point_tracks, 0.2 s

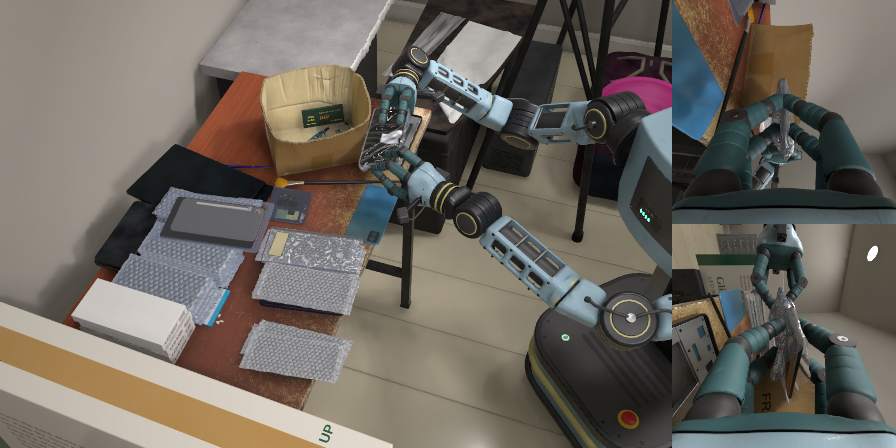R 113 -203 1517, -25 69 -68, -3 -71 -71, 4, tips 18 -6 132, 19 15 133, -19 11 133, -19 -10 132. L 94 -116 1447, -72 -45 52, -15 -64 -76, 0, tips 19 4 131, 19 -6 132, -19 -10 130, -19 10 130. Camera 1127, -5 -65 -76
0: (401.3, 90.3, 1.599)
1: (390.1, 128.5, 1.526)
2: (390.4, 118.9, 1.509)
3: (0.018, -0.006, 0.132)
4: (0.019, 0.015, 0.133)
5: (-0.019, 0.011, 0.133)
6: (-0.019, -0.010, 0.132)
10: (432.1, 190.0, 1.384)
11: (382.9, 159.9, 1.439)
12: (383.9, 167.1, 1.454)
13: (0.019, 0.004, 0.131)
14: (0.019, -0.006, 0.132)
15: (-0.019, -0.010, 0.130)
16: (-0.019, 0.010, 0.130)

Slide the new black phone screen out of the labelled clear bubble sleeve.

0: (400.9, 92.2, 1.595)
1: (389.8, 129.7, 1.521)
2: (390.0, 121.9, 1.507)
3: (0.018, -0.001, 0.130)
4: (0.019, 0.005, 0.130)
5: (-0.019, 0.003, 0.130)
6: (-0.019, -0.005, 0.130)
10: (432.2, 188.9, 1.385)
11: (383.1, 158.7, 1.440)
12: (384.2, 166.0, 1.456)
13: (0.019, -0.011, 0.123)
14: (0.019, 0.019, 0.117)
15: (-0.019, 0.011, 0.119)
16: (-0.019, -0.010, 0.120)
